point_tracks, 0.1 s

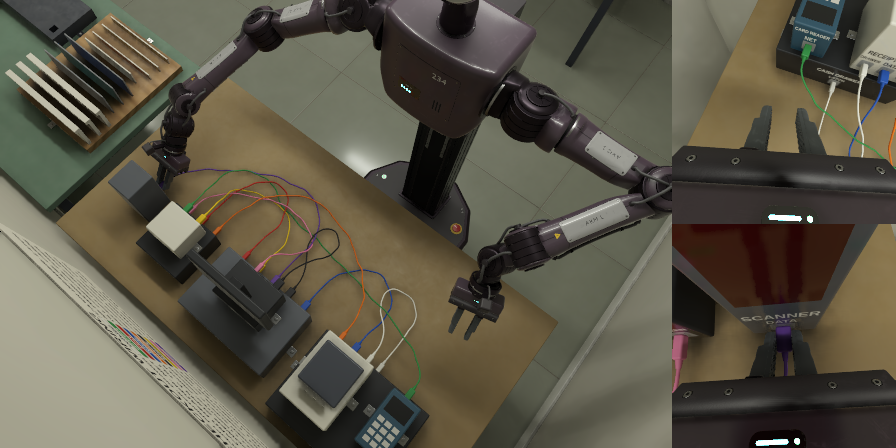R -514 -122 1595, -39 73 56, -77 -59 24, 17. L 288 247 1242, -27 82 50, -90 -39 16, 27. Base. Camera 1475, -1 -36 -93
0: (171.0, 149.5, 1.528)
1: (166.5, 185.6, 1.590)
2: (157.9, 178.5, 1.599)
10: (480.1, 290.3, 1.182)
11: (449.7, 325.3, 1.246)
12: (468.7, 333.9, 1.238)
base: (0.000, 0.000, 0.000)

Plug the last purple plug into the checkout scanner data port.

0: (170.9, 149.6, 1.528)
1: (167.8, 186.9, 1.589)
2: (156.5, 177.4, 1.601)
10: (480.0, 290.3, 1.182)
11: (449.6, 325.3, 1.246)
12: (468.7, 334.0, 1.238)
